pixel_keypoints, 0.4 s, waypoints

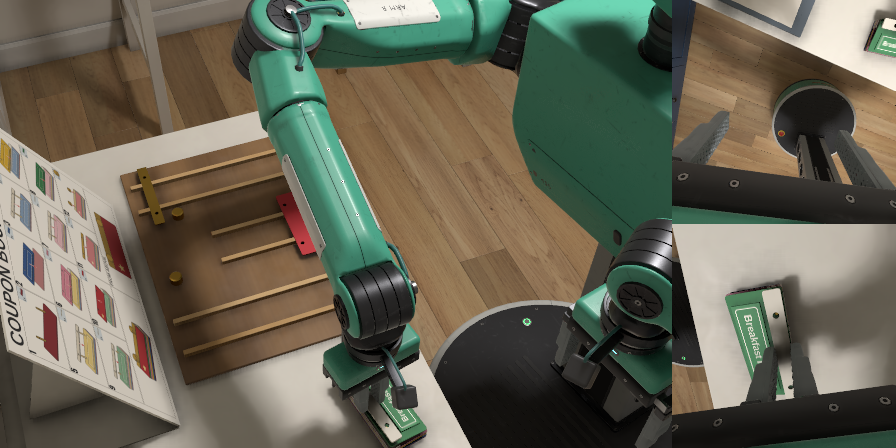R 43 222 1154, 0 66 75, -85 40 -35, 15. L 283 179 945, 0 66 75, -55 -63 56, 110. Base. Camera 1059, 0 -66 -75

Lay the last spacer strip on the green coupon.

R534684505540754503523768506 L794654500 B500500500
